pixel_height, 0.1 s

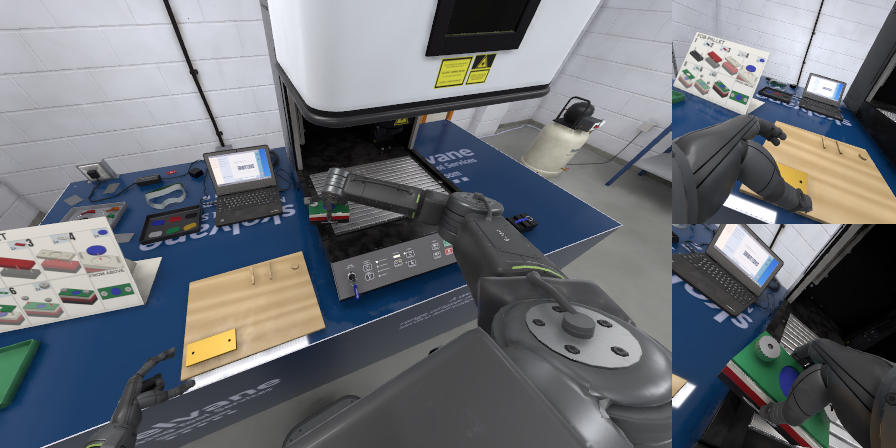R -25 518 537, 0 100 -1, -18 1 98, 51, tips 16 8 105, 17 72 105, 3 72 105, -11 71 102, -24 75 92. L -333 559 96, 51 58 63, 78 0 -63, 74, tips 12 4 104, 20 -83 105, 5 -83 105, -8 -34 55, -18 -32 50. Base. Head -26 47. Camera 722, 0 74 68, 100 0 0

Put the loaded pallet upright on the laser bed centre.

R327209211500500500485t501545484i500473495m501485497r500495500l500499500 L177369163500500500500t500500500i500500500m500500500l500500500 B499491502
